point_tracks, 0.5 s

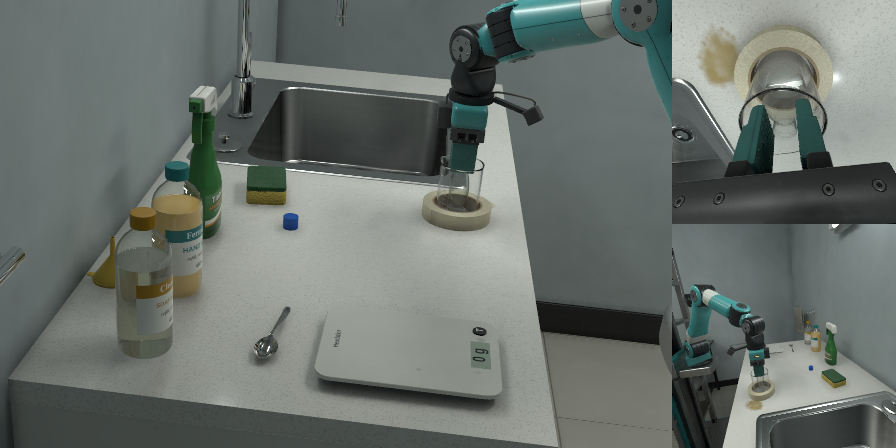R 203 -100 1559, -7 91 42, -11 41 -91, 23. Camera 647, 7 -91 -42
0: (471.0, 88.3, 1.509)
1: (461.4, 155.7, 1.579)
2: (461.7, 165.2, 1.540)

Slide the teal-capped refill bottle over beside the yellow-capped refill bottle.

0: (466.0, 67.2, 1.479)
1: (455.3, 136.2, 1.551)
2: (454.2, 145.6, 1.512)
